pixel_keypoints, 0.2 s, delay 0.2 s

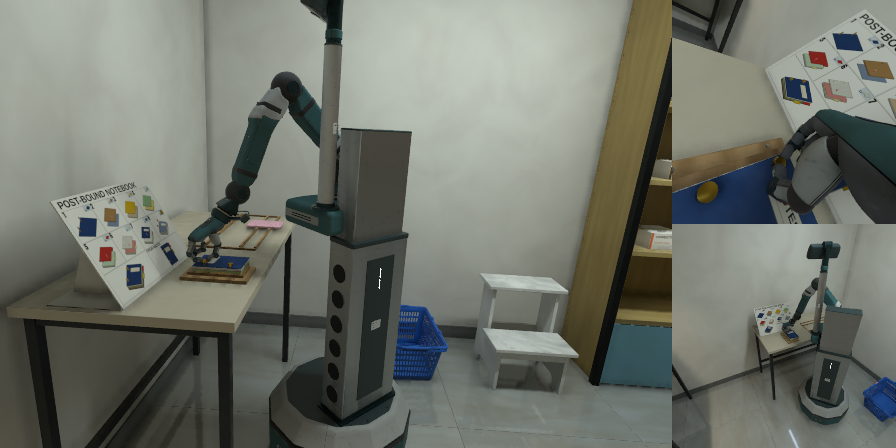R -401 116 1206, -6 97 25, -83 9 -55, 3, tips 18 33 107, 19 57 107, 7 45 63. Base. Camera 477, 6 -97 -25

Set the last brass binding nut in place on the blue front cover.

R368490506371547503367548508t500505498i501495498m500499502 B500500500
